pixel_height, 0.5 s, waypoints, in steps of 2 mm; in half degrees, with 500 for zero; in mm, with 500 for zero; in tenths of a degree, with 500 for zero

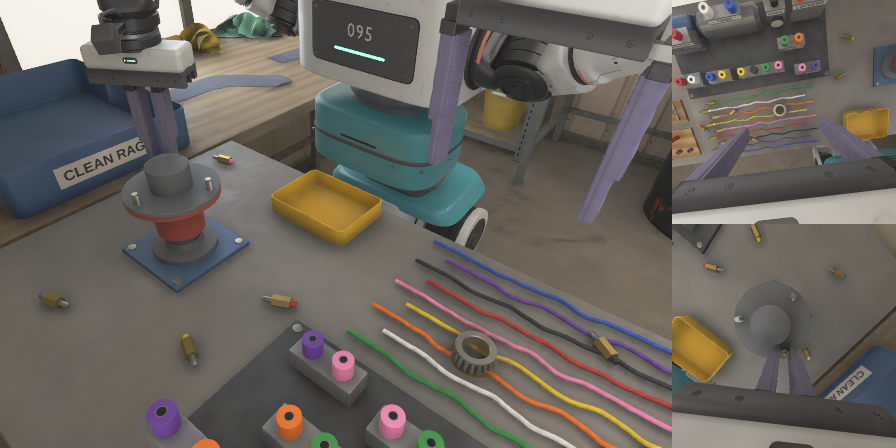R -250 342 588, 0 100 0, -100 0 10, 16. L 157 208 338, 0 100 0, -77 0 63, 128. Base. Camera 1326, 1 62 79, 100 -2 0

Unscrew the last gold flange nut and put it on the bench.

R164157492500373500484 L508174559 B500500500
